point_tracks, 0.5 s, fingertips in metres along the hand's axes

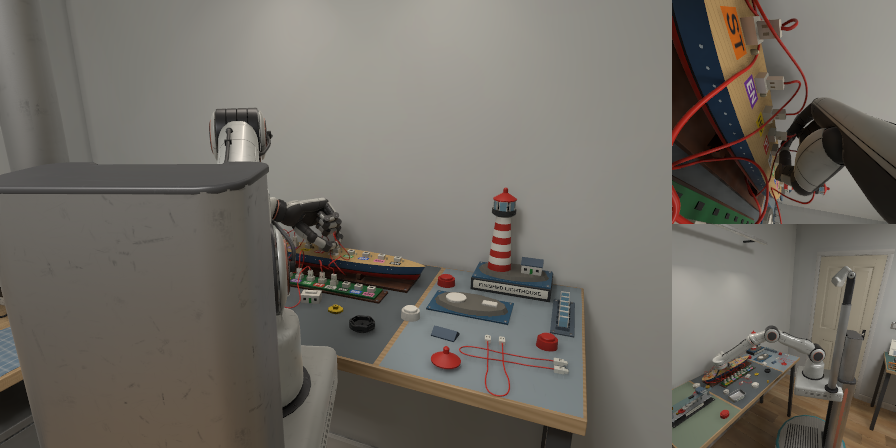R 10 65 1367, 76 63 -11, 45 -40 80, 0, tips 22 55 153, 26 78 157, 9 64 88, -14 61 79, -31 59 72. Base. Camera 534, -2 -96 -29
0: (307.1, 219.1, 1.380)
1: (336.8, 246.6, 1.359)
2: (339.8, 243.6, 1.375)
3 thumb: (0.022, 0.055, 0.153)
4 index: (0.026, 0.078, 0.157)
5 middle: (0.009, 0.064, 0.088)
6 ring: (-0.014, 0.061, 0.079)
7 little: (-0.031, 0.059, 0.072)
base: (0.000, 0.000, 0.000)

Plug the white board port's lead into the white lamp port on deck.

0: (307.1, 220.2, 1.381)
1: (336.8, 247.6, 1.359)
2: (339.9, 244.6, 1.375)
3 thumb: (0.022, 0.054, 0.153)
